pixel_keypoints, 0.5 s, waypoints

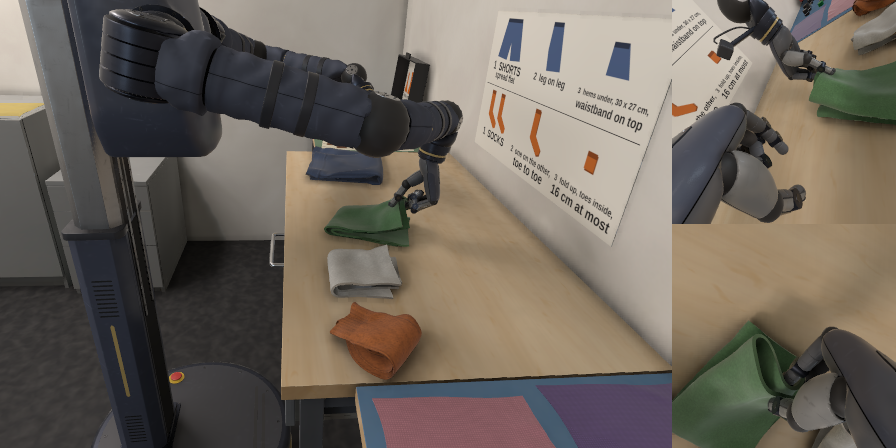R 142 -40 1019, -76 53 37, 63 75 22, 0, tips 14 35 125, 17 50 125, 7 45 63, -10 43 56, -22 41 51. L 113 -207 1199, 10 97 24, -53 -15 84, 22, tips 15 -21 124, 15 -73 125, 6 -43 74, -10 -40 66, -21 -39 60. Base. Camera 624, 4 -89 -45

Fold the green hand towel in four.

R609447502562482505567492505t504532485i507470484m500500500r500500500l501499501 L537316500537385497544385503t500500500i500500500m500500500r500500500l501500499 B500500500
